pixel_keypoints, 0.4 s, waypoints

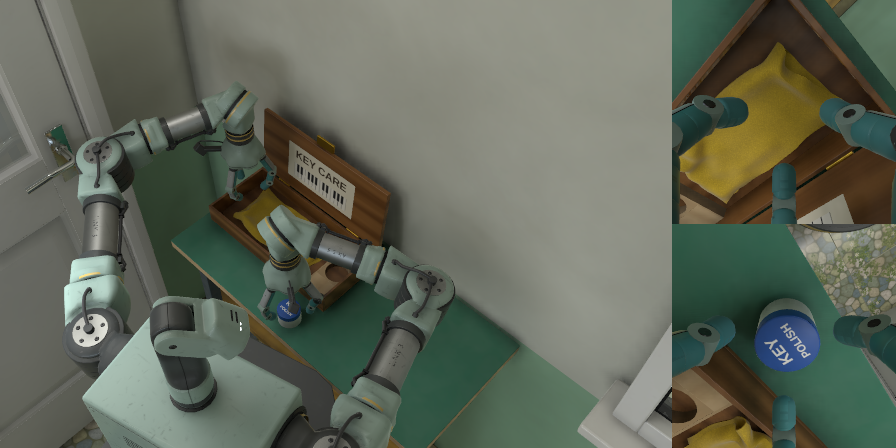R -96 161 1544, 0 63 78, -95 -25 20, 72, tips 0 -44 147, 38 22 147, -38 22 147. L -197 -89 1677, 1 63 78, -52 -66 54, 54, tips 0 35 147, 31 -17 147, -30 -17 147. Base. Camera 1369, -1 -62 -78

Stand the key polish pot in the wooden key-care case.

R449574511468630512437616509t500512500i490494500m510494500 L406383500405425499418454501t500500500i500499500m500500500 B500500500
